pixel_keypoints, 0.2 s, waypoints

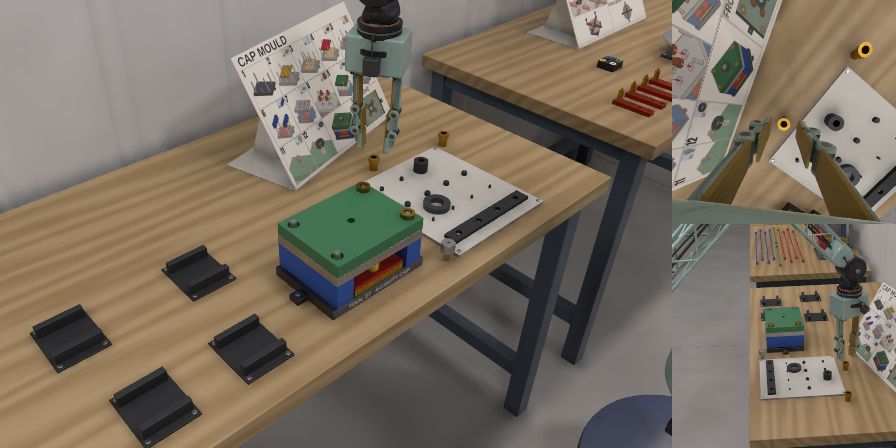R 85 -186 1442, 0 80 59, 95 19 -25, 46. Camera 780, 0 -80 -60

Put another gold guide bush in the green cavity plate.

R540300503
